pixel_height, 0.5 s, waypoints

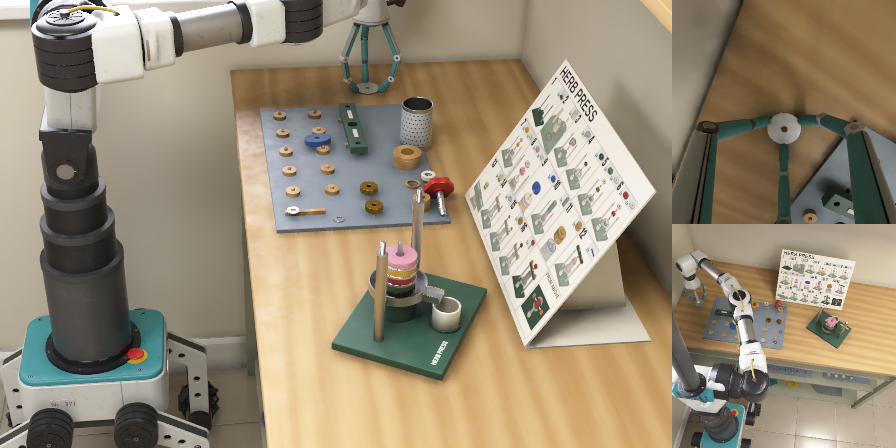R 83 1013 2073, 0 100 0, 12 0 -99, 46, tips 0 -29 199, 26 15 200, -26 15 200. Base. Camera 1025, 1 55 83, 100 -2 0

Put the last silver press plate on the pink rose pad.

R367076029500500500477t500510498i490494498m512493497 B500500500
